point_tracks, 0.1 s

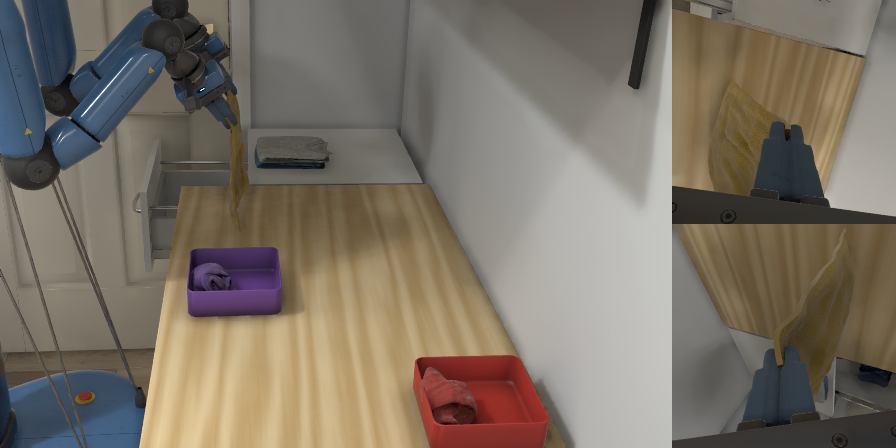R -214 -210 1679, 44 56 70, -85 50 14, 4. L -235 -296 1859, 50 72 48, 86 -49 -14, 3. Base. Camera 1590, 3 -90 -43
0: (194.2, 77.5, 1.595)
1: (232.9, 115.0, 1.677)
2: (222.8, 121.3, 1.681)
10: (197.8, 44.5, 1.801)
11: (233.2, 86.5, 1.858)
12: (224.6, 91.8, 1.861)
base: (0.000, 0.000, 0.000)

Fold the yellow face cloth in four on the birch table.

0: (201.9, 87.5, 1.592)
1: (237.6, 123.1, 1.682)
2: (229.0, 128.2, 1.684)
10: (203.7, 50.3, 1.810)
11: (237.6, 92.8, 1.867)
12: (229.9, 97.4, 1.870)
